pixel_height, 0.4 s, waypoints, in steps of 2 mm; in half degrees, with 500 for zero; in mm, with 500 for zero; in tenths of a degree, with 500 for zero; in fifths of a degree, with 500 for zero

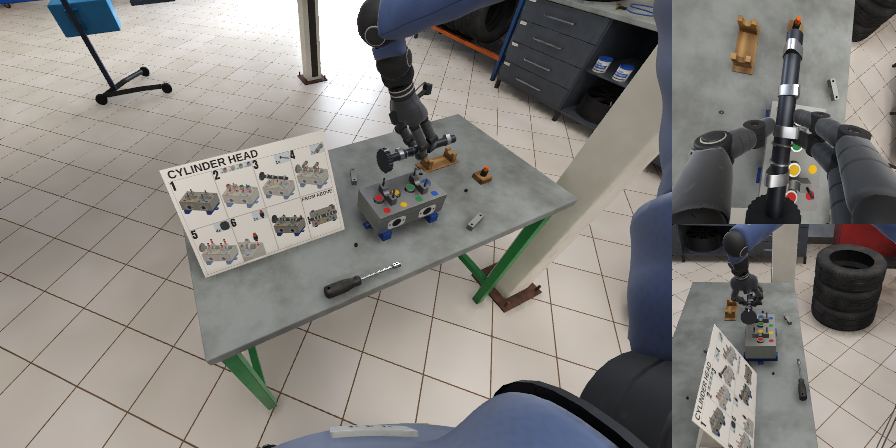R 233 511 728, 40 92 6, 48 -15 -86, 20, tips 0 -22 176, 15 20 178, -15 20 178. Base. Head -12 49. Camera 1538, 0 76 65, 100 0 0

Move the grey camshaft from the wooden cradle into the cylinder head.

R402166506498501501485t500528486i500479492m500478490 B500500500
